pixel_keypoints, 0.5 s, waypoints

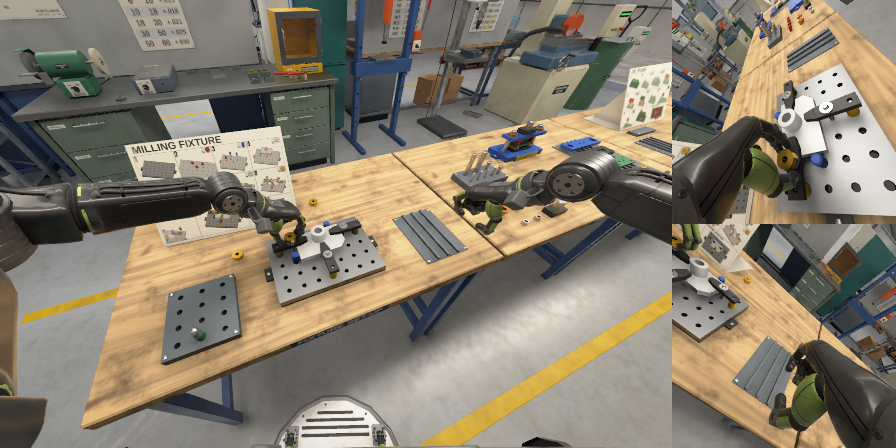R 324 -4 564, 0 69 72, -43 -65 62, 21, tips 16 21 106, 17 72 108, 6 44 74, -10 40 66, -21 39 60. L -127 35 631, -1 70 72, -75 46 -47, 34, tips 15 -23 124, 24 -71 125, 7 -72 125, -10 -43 63, -21 -39 58. Base. Head -1 46. Camera 570, 0 -69 -72

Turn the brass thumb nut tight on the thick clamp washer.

R655436500636504504625489496t500500501m500500500l500500500 L446468498450530484456505513t500501500i500501500m500500500r500502502l500500501 B500500500
